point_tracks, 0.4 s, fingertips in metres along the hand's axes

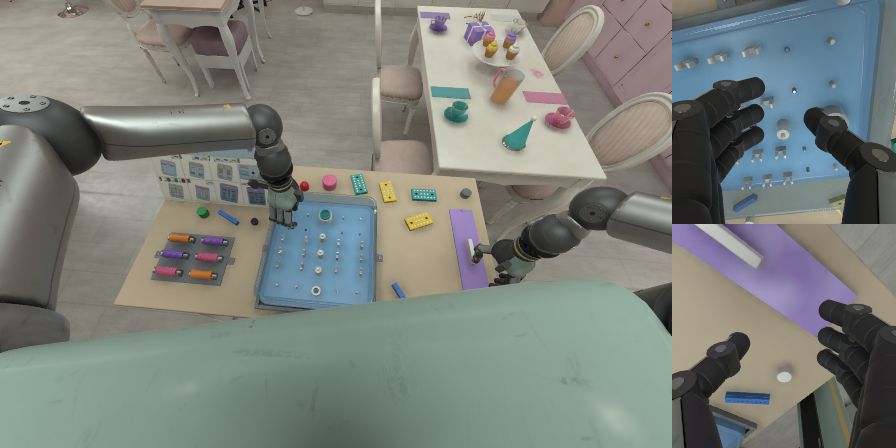R 425 128 683, -1 47 88, 60 71 -37, 56, tips 0 -38 145, 23 36 147, 0 36 147, -23 36 147. L -135 -30 728, 0 47 88, 35 -83 44, 32, tips 0 26 145, 23 -24 147, 0 -24 146, -23 -24 147. Base. Camera 783, 0 -47 -88
0: (515.3, 253.5, 0.577)
1: (476.0, 258.5, 0.697)
2: (498.6, 279.6, 0.669)
3 thumb: (0.000, -0.038, 0.145)
4 index: (0.023, 0.036, 0.147)
5 middle: (0.000, 0.036, 0.147)
6 ring: (-0.023, 0.036, 0.147)
10: (282.1, 188.9, 0.622)
11: (293.5, 205.8, 0.740)
12: (285.9, 220.0, 0.717)
13 thumb: (0.000, 0.026, 0.145)
14 index: (0.023, -0.024, 0.147)
15 middle: (0.000, -0.024, 0.146)
16 ring: (-0.023, -0.024, 0.147)
base: (0.000, 0.000, 0.000)

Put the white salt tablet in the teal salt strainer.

0: (514.9, 253.4, 0.577)
1: (475.7, 258.4, 0.697)
2: (498.3, 279.5, 0.669)
10: (281.6, 188.9, 0.623)
11: (293.1, 205.9, 0.740)
12: (285.5, 220.0, 0.717)
14 index: (0.023, -0.023, 0.147)
16 ring: (-0.023, -0.023, 0.147)
base: (0.020, 0.055, -0.048)
